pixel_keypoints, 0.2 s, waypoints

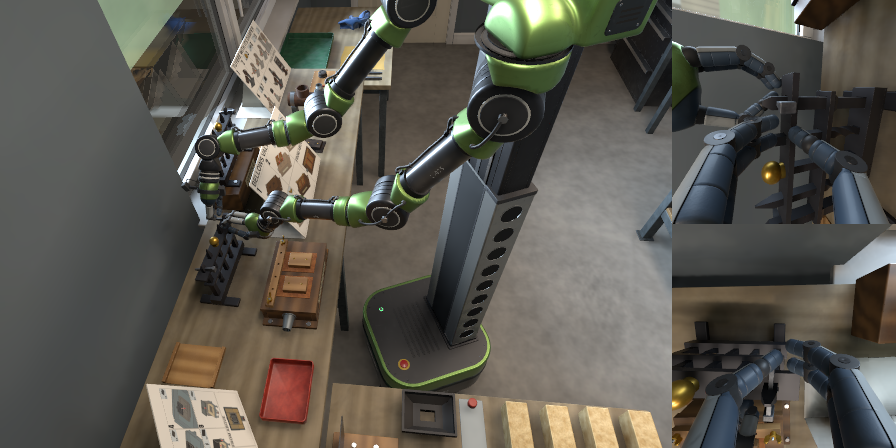R -393 -32 1399, -10 62 78, 4 -78 62, 3, tips 0 -10 145, 12 10 147, -12 10 147. L -333 9 1360, -87 3 49, 38 67 63, 10, tips 0 14 145, 12 -14 147, -12 -14 147. Base. Camera 1214, -6 -64 -77

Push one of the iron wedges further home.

R376448502380492500382480504t500497501i500500500m500500500 L420500500394507502387495497t500506503i500500500m500500500 B500500500
